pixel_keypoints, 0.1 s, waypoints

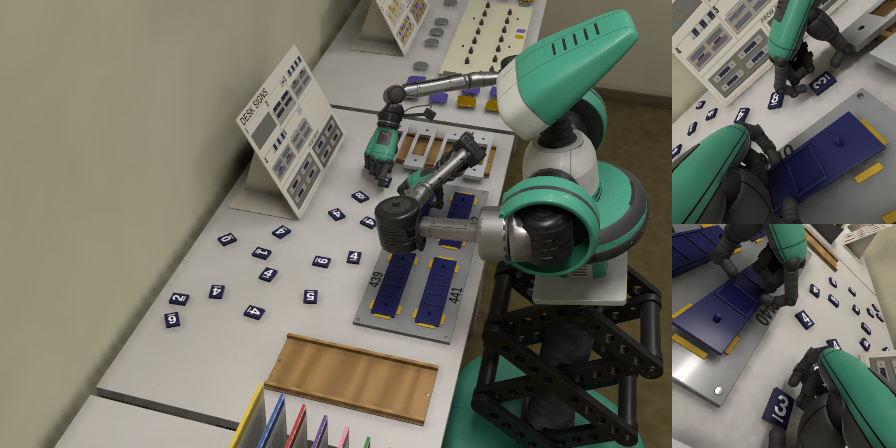R 131 -116 2147, -1 78 62, -31 59 -75, 30, tips 16 16 107, 16 77 107, 6 44 74, -10 40 66, -21 39 60. L 211 -42 2030, -1 80 61, 96 18 -23, 25, tips 17 -20 107, 16 -75 108, 6 -45 63, -10 -43 56, -22 -42 51. Base. Camera 2023, 0 -79 -62

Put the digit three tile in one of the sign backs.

R551378501551428500546442503t500500500i500500500m500500500l500500500 L586415501589477502577474500t500490497i502510496m500501501r500501501l500500500 B500500500
